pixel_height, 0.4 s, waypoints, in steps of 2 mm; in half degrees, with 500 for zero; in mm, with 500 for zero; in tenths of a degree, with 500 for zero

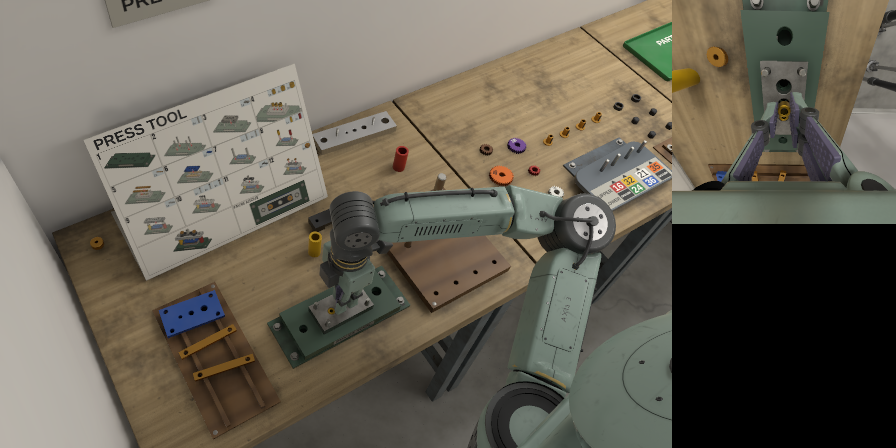R 76 998 531, 0 100 0, 53 0 -85, 15. Base. Camera 1931, 5 82 57, 100 -6 0

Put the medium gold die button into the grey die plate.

R342298463500500500485
